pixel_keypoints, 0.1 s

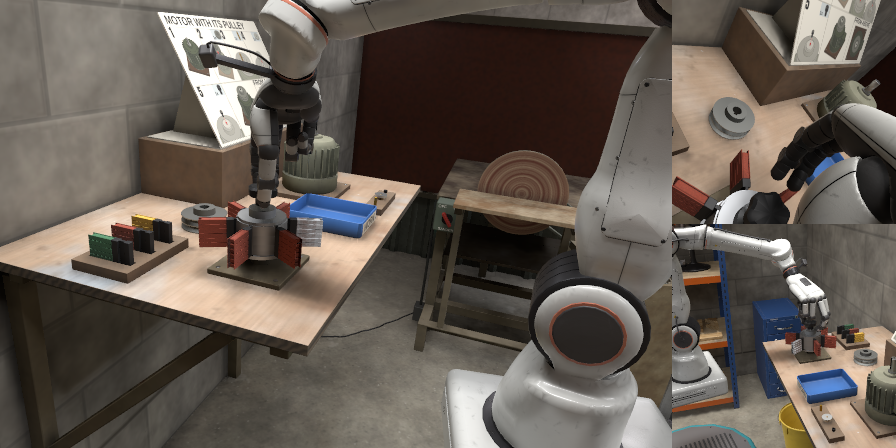R -113 -65 830, -9 93 36, -20 -37 91, 67, tips 31 17 177, 34 105 178, 9 105 178, -14 57 93, -31 56 85. Base. Camera 1185, 8 -93 -35

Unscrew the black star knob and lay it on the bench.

R449332511448452508442429512t490497500r500500499l500500500 B500500500
